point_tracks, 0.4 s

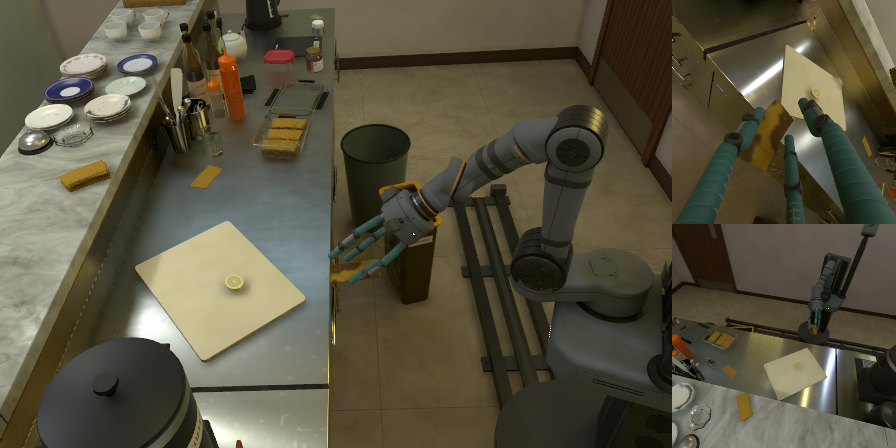R 23 83 1246, -73 57 37, -67 -50 -55, 62. Base. Camera 1807, -5 -75 -66
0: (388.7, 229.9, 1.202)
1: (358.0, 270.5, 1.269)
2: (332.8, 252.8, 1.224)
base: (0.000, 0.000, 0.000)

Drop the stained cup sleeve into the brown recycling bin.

0: (407.4, 205.6, 1.250)
1: (376.2, 241.2, 1.328)
2: (353.4, 221.0, 1.293)
